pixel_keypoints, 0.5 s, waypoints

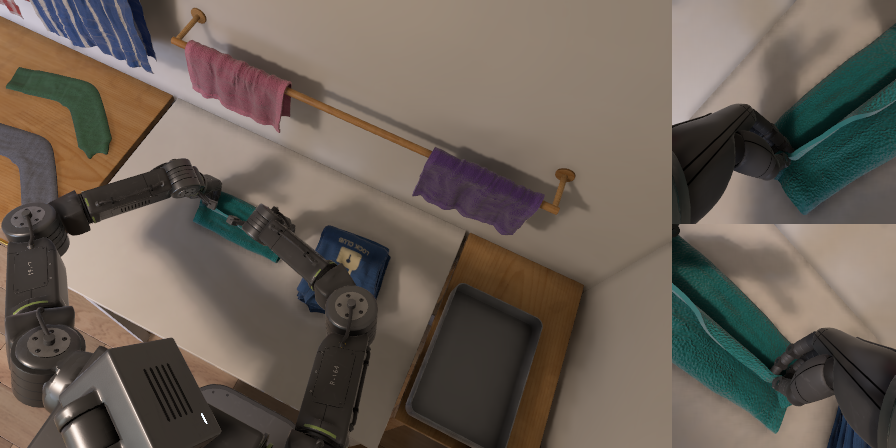R -159 40 1262, -19 62 76, 40 -66 64, 0, tips 13 37 102, 22 47 104, 3 47 104, -11 43 102, -23 45 92. L -320 -47 1289, -19 62 76, -40 66 -64, 0, tips 8 -40 101, 16 -45 104, 4 -51 106, -11 -43 102, -24 -45 92. Base. Camera 1999, 8 -42 -90

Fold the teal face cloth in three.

R443473503437523503441515503t502517492i495489496m500495499r500500500l500502500 L379414506377467506381459506t507485493i501510496m500508497r500499500l500498500 B500500500
